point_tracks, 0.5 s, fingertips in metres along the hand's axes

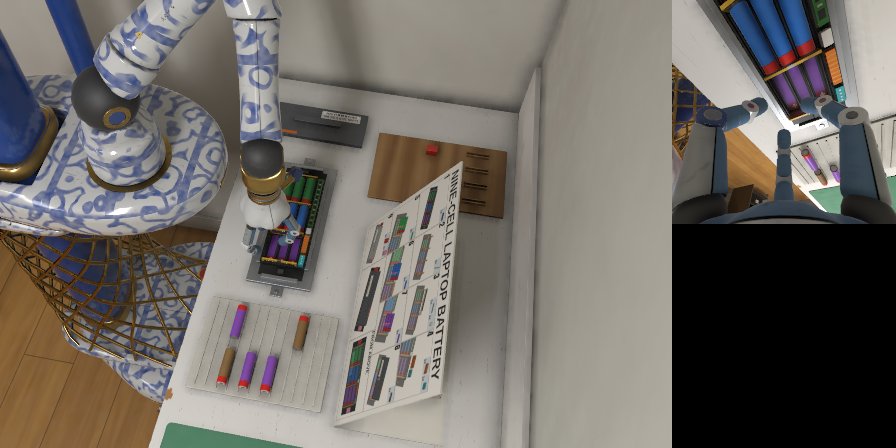R -135 26 1342, -5 55 83, 38 78 -49, 44, tips 0 -30 146, 26 15 146, -26 15 147. Base. Camera 1213, 2 -53 -85
0: (263.9, 201.2, 1.242)
1: (260.5, 223.7, 1.358)
2: (271.5, 249.6, 1.326)
3 thumb: (0.000, -0.030, 0.146)
4 index: (0.026, 0.015, 0.146)
5 middle: (-0.026, 0.015, 0.147)
base: (0.000, 0.000, 0.000)

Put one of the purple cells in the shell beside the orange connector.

0: (249.0, 233.7, 1.205)
1: (261.4, 254.3, 1.322)
2: (242.3, 279.7, 1.290)
4 index: (0.027, 0.016, 0.146)
5 middle: (-0.026, 0.016, 0.147)
